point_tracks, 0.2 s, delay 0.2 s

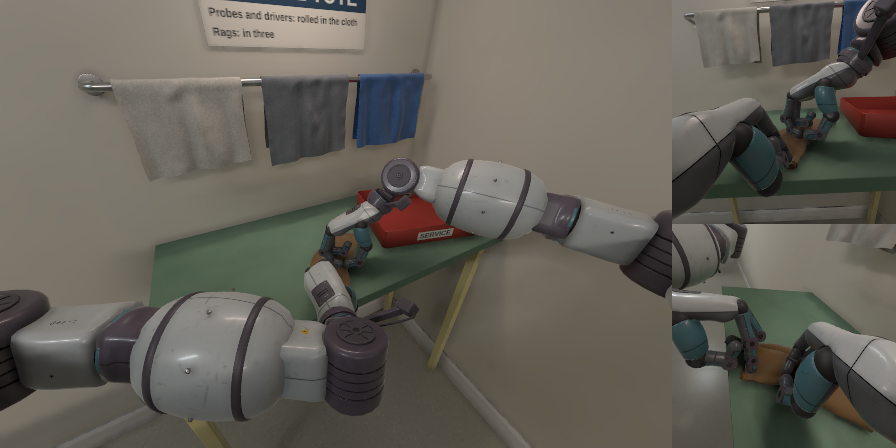R 19 106 614, -5 96 27, -98 -9 15, 0, tips 24 48 133, 28 70 135, 9 54 91. L 3 142 560, 17 29 94, 63 70 -33, 0, tips 30 -54 100, 27 -52 150, 8 -54 93. Base. Head -17 33. Camera 438, 0 -84 -54
0: (345.9, 219.0, 0.582)
1: (346.8, 266.5, 0.613)
2: (338.8, 265.5, 0.616)
3: (0.024, 0.048, 0.133)
4: (0.028, 0.070, 0.135)
5: (0.009, 0.054, 0.091)
10: (325.3, 282.4, 0.447)
11: (339.0, 289.6, 0.556)
12: (333.4, 282.6, 0.563)
13: (0.030, -0.054, 0.100)
14: (0.027, -0.052, 0.150)
15: (0.008, -0.054, 0.093)
base: (0.000, 0.000, 0.000)
head: (-0.297, 0.576)

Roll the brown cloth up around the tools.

0: (345.4, 218.9, 0.584)
1: (346.5, 266.2, 0.615)
2: (338.3, 265.3, 0.618)
3: (0.024, 0.047, 0.133)
4: (0.028, 0.069, 0.134)
10: (325.3, 283.5, 0.449)
11: (338.9, 290.7, 0.559)
12: (333.3, 283.7, 0.566)
13: (0.030, -0.055, 0.100)
14: (0.026, -0.049, 0.149)
